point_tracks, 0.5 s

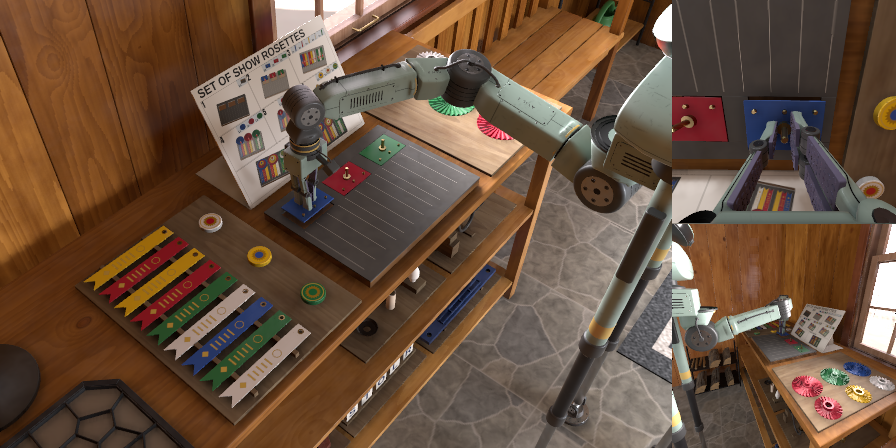R -64 -61 1536, 0 69 72, -65 55 -53, 16. Base. Camera 1132, 0 -69 -72
0: (304.6, 154.7, 1.449)
1: (311.7, 191.4, 1.546)
2: (301.0, 199.9, 1.527)
base: (0.000, 0.000, 0.000)

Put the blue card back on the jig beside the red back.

0: (305.1, 158.4, 1.457)
1: (311.2, 195.3, 1.552)
2: (301.9, 202.7, 1.536)
